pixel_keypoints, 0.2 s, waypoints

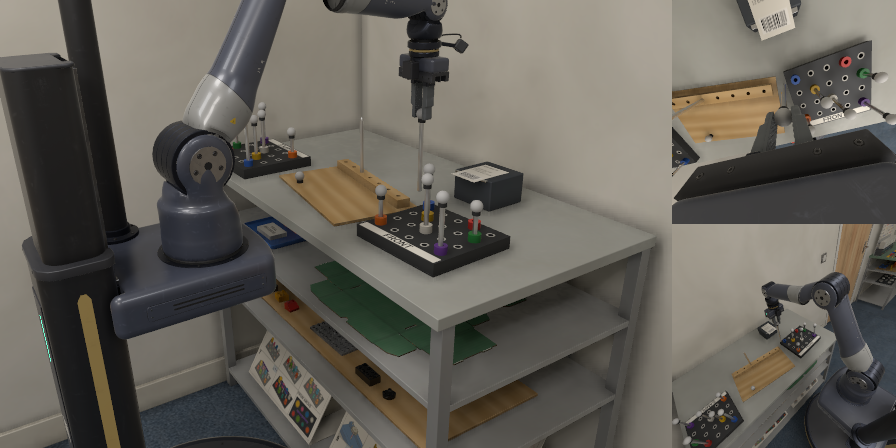R 186 -241 1362, 2 92 39, 54 32 -78, 23. Base. Camera 556, -2 -92 -39

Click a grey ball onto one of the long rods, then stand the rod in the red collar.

R604247465597332463607337468 B500500500
